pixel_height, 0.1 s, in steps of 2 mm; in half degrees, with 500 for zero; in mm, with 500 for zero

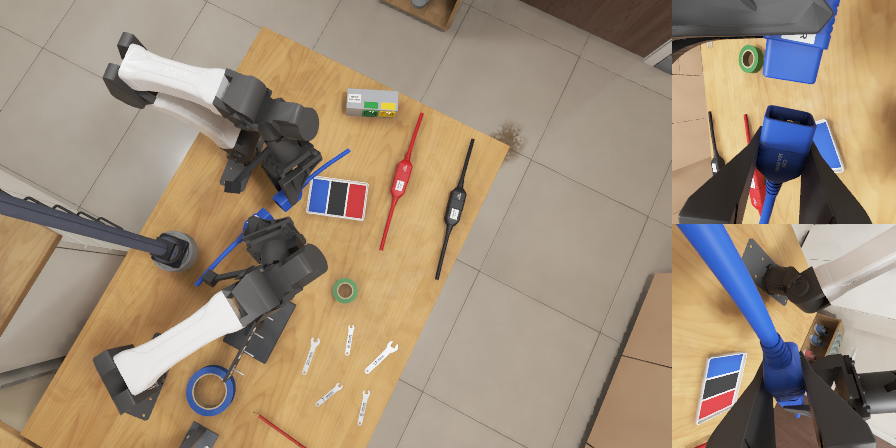R -166 841 120, -15 59 80, -37 -78 50, 27. L -103 858 183, 30 80 -52, -59 59 56, 38. Camera 1916, 0 99 14, 100 0 0

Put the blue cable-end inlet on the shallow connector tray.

R255223537501501500490 L286196527500500501490
